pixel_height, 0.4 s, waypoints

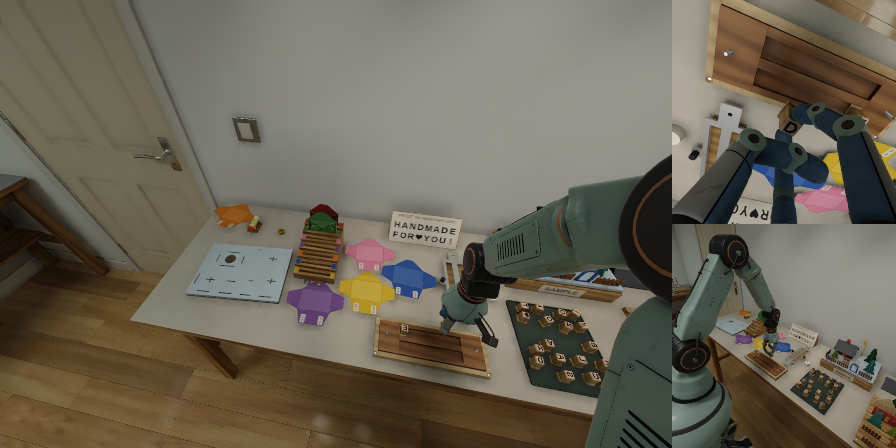R 292 636 287, 3 100 -1, -94 3 34, 26, tips 0 29 102, 15 9 147, -15 8 147. Base. Head 11 44. Camera 737, 0 70 71, 100 0 0

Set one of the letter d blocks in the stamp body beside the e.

R420325078500480501485t500500500i493500497m507499498 B500500500
